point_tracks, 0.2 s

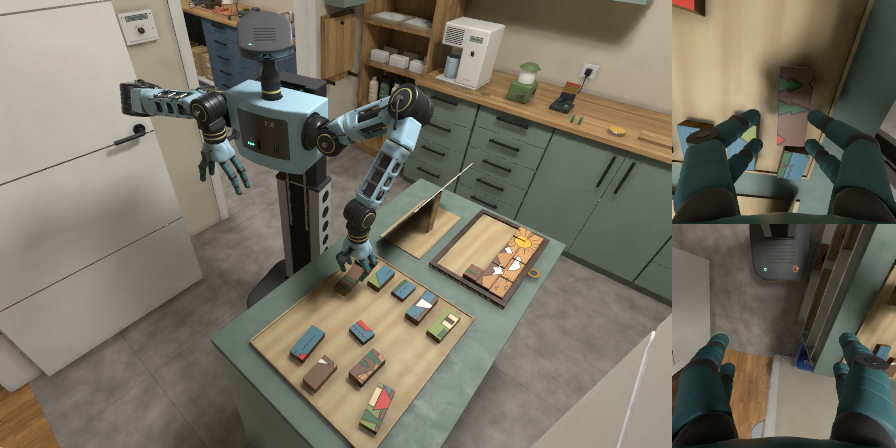R -322 -125 1066, -2 75 66, 88 32 -34, 112, tips 19 -66 131, 19 66 131, -19 66 131, -19 -66 131. L 60 139 1137, -1 75 66, -83 -38 41, 48, tips 18 32 131, 19 -32 131, -19 -32 131, -19 32 131. Base. Camera 1787, 2 -75 -66
0: (215.5, 142.7, 0.987)
1: (206.1, 173.4, 1.089)
2: (241.8, 186.4, 1.044)
3: (0.019, -0.066, 0.131)
4: (0.019, 0.066, 0.131)
5: (-0.019, 0.066, 0.131)
6: (-0.019, -0.066, 0.131)
10: (356.7, 240.2, 1.058)
11: (345.4, 263.6, 1.151)
12: (364.1, 273.1, 1.123)
13: (0.018, 0.032, 0.131)
14: (0.019, -0.032, 0.131)
15: (-0.019, -0.032, 0.131)
16: (-0.019, 0.032, 0.131)
base: (0.000, 0.000, 0.000)

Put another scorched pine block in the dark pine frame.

0: (215.6, 142.6, 0.987)
1: (206.2, 173.4, 1.089)
2: (241.9, 186.3, 1.044)
10: (353.4, 239.2, 1.061)
11: (342.4, 262.2, 1.155)
12: (360.4, 272.5, 1.125)
16: (-0.019, 0.033, 0.131)
